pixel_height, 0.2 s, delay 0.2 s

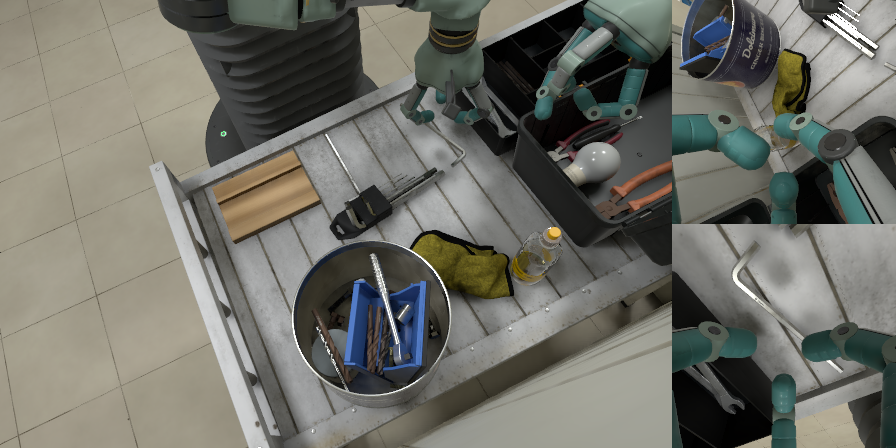R 97 592 468, 0 100 0, -83 0 56, 33, tips 0 -29 134, 19 11 133, -19 11 133. L 192 446 347, -63 66 -41, -26 31 91, 9, tips 0 0 147, 16 -10 108, -16 -10 109. Base. Camera 643, -11 90 43, 99 12 0

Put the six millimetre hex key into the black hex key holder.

R439116041500500500491t500509499i498499500m502498500 L547108197500500500501t500500501i500499500m500500500 B500500500
